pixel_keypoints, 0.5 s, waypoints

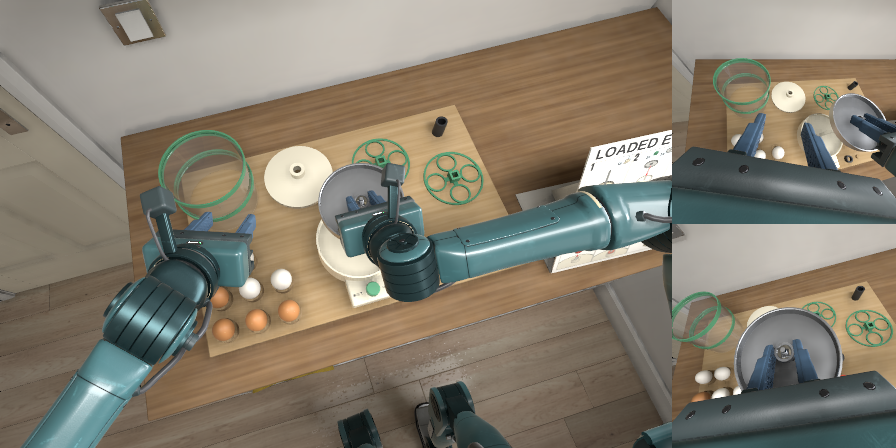R 42 -36 620, -19 -41 89, 96 -26 8, 25. L -149 -2 535, 7 -42 91, 100 5 -5, 50. Base. Camera 1682, -2 -36 -93

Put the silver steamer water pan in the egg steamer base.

R540550695518506666527502662 L357564500
